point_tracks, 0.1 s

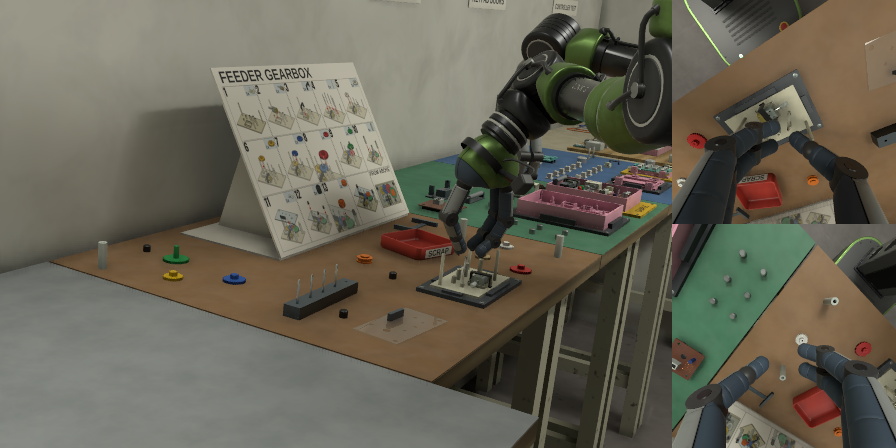R 300 -83 1529, -8 97 25, 25 26 -93, 31, tips 0 -25 146, 12 23 147, -12 23 146. L 185 26 1251, -15 92 35, -90 2 -43, 10, tips 0 14 146, 12 -13 147, -12 -13 147. Base. Camera 391, 9 -96 -25
0: (522.3, 102.9, 1.500)
1: (506.6, 170.8, 1.553)
2: (519.5, 177.1, 1.505)
3: (0.000, -0.025, 0.146)
4: (0.012, 0.023, 0.147)
5: (-0.012, 0.023, 0.146)
10: (487.6, 159.6, 1.208)
11: (459.8, 242.2, 1.244)
12: (478.0, 241.6, 1.257)
13: (0.000, 0.014, 0.146)
14: (0.012, -0.013, 0.147)
15: (-0.012, -0.013, 0.147)
base: (0.000, 0.000, 0.000)

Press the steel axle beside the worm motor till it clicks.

0: (522.3, 102.9, 1.500)
1: (506.6, 170.8, 1.553)
2: (519.6, 177.1, 1.505)
10: (479.6, 163.5, 1.200)
11: (456.6, 245.7, 1.244)
12: (474.1, 242.6, 1.258)
14: (0.012, -0.012, 0.147)
